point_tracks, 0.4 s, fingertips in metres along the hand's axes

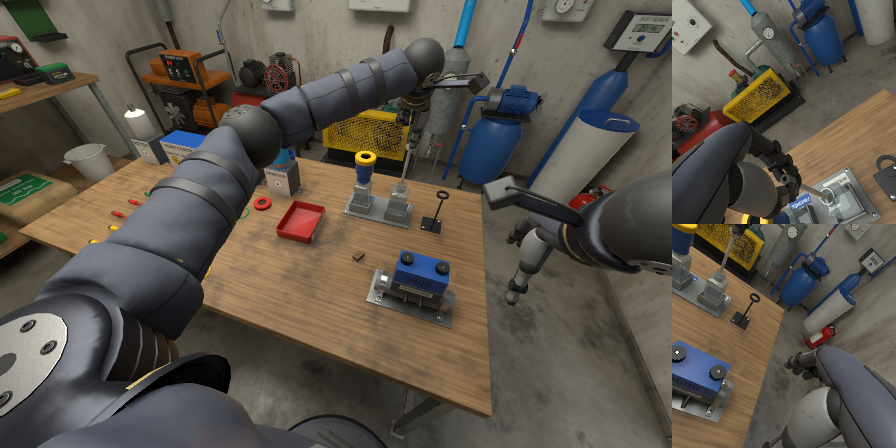R 271 63 386, 0 69 72, 47 -63 61, 96, tips 15 -12 123, 21 106 124, 4 106 125, -13 107 122, -28 104 102. L 193 -208 636, 1 68 74, -31 70 -64, 5, tips 15 -35 124, 23 -54 126, 6 -57 125, -10 -42 56, -22 -42 51. Base. Camera 584, 0 -69 -72
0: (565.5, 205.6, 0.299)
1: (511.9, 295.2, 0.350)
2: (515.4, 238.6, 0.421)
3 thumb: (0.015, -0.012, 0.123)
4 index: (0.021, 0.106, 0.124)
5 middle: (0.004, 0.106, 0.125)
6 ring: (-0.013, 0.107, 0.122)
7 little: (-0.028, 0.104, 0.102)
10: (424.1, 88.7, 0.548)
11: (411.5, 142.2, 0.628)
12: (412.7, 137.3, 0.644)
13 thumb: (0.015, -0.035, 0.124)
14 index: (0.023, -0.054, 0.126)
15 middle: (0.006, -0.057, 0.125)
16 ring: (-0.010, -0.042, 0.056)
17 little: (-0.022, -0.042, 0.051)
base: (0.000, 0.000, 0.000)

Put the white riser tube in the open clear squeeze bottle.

0: (565.4, 205.5, 0.299)
1: (511.7, 295.1, 0.350)
2: (515.3, 238.5, 0.421)
10: (418.6, 112.7, 0.584)
11: (407.5, 159.8, 0.666)
12: (408.5, 155.7, 0.679)
13 thumb: (0.016, -0.046, 0.121)
14 index: (0.023, -0.049, 0.124)
15 middle: (0.006, -0.051, 0.123)
17 little: (-0.021, -0.041, 0.051)
